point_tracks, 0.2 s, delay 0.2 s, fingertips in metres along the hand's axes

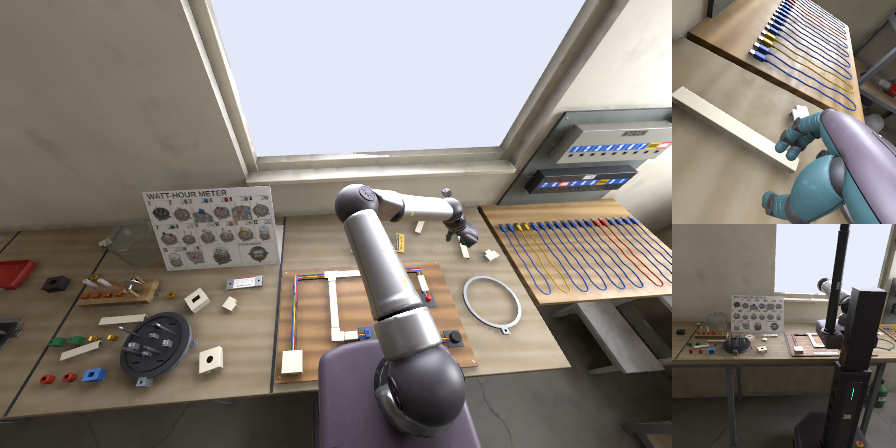R 458 58 923, 1 52 85, 100 4 -3, 43, tips 15 18 125, 24 76 125, 6 76 125, -10 40 65, -21 39 60. Base. Head -4 51. Camera 1674, 0 -63 -77
0: (470.7, 221.6, 0.821)
1: (447.3, 237.9, 0.924)
2: (464.2, 238.7, 0.922)
3 thumb: (0.015, 0.018, 0.125)
4 index: (0.024, 0.076, 0.125)
5 middle: (0.006, 0.076, 0.125)
6 ring: (-0.010, 0.040, 0.065)
7 little: (-0.021, 0.039, 0.060)
base: (0.000, 0.000, 0.000)
head: (-0.070, 0.884)

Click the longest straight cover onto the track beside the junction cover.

0: (477.9, 214.6, 0.871)
1: (455.1, 229.1, 0.979)
2: (471.2, 230.3, 0.975)
5 middle: (0.007, 0.077, 0.125)
6 ring: (-0.010, 0.040, 0.066)
